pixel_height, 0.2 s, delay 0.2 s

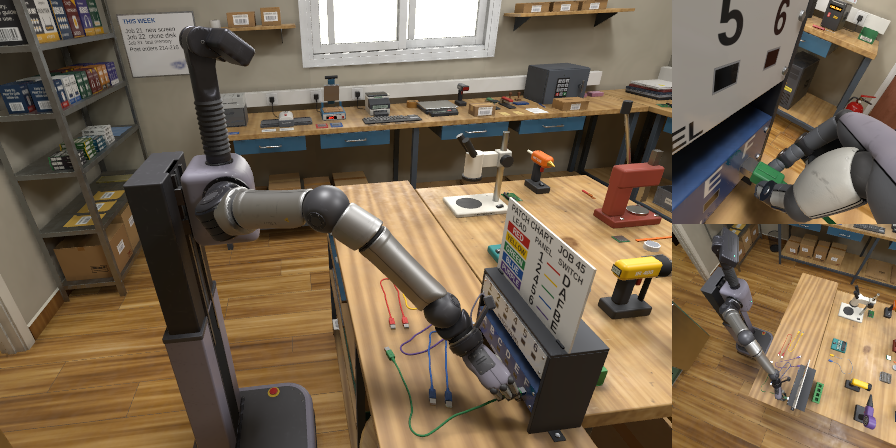R 307 660 533, 54 84 4, 20 -8 -98, 3, tips 13 29 104, 13 50 106, 6 38 52, -9 36 46. Base. Camera 737, -2 47 88, 100 4 0

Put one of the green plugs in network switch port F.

R514389077500500500497t502517494i503481492r500500501 B500500500
